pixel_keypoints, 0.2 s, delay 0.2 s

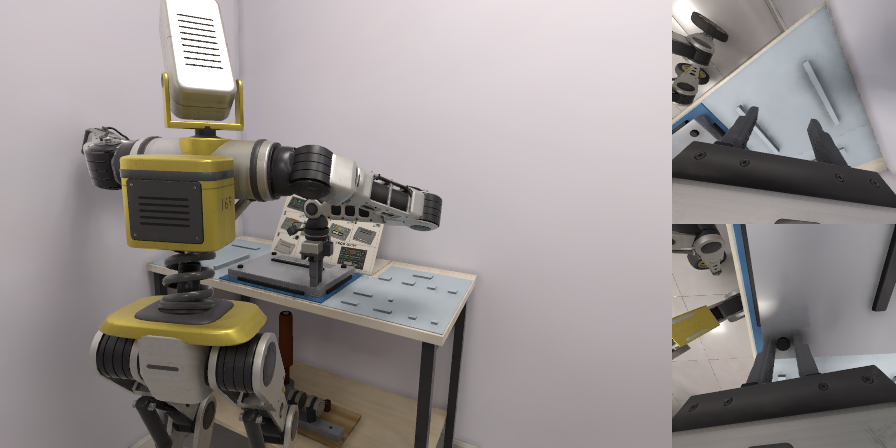R -56 158 1109, -2 98 21, 31 -19 93, 27. L -479 6 1357, -2 98 19, -27 -19 94, 70. Base. Camera 427, 3 -98 -20

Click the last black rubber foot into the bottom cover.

R480511496476578492483569499 L360450500 B500500500
